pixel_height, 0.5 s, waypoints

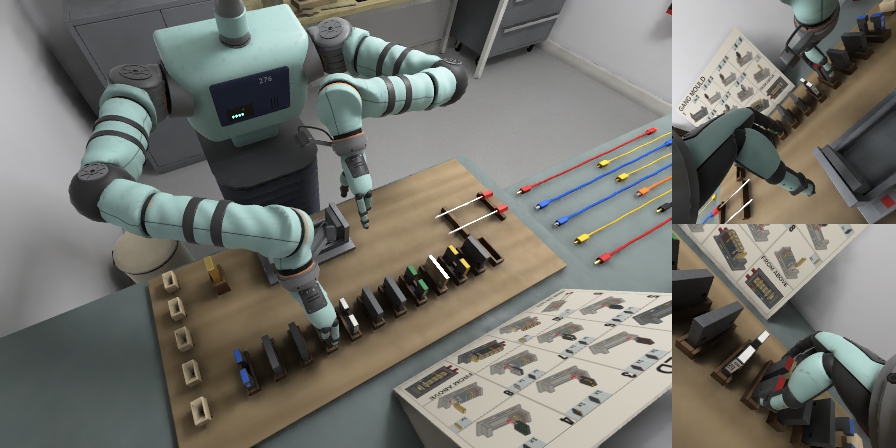R -24 580 201, 1 100 0, 46 0 -89, 35, tips 13 7 105, 13 71 105, 5 37 58. L 34 510 412, -2 100 -1, -46 0 89, 53, tips 13 5 104, 13 -84 105, 5 -36 60. Camera 646, 0 81 59, 100 1 0

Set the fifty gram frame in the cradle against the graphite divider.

R324324066500500500485t501516499i501482498m500500496 L416227127501500499501t500499500i500500500m500500502
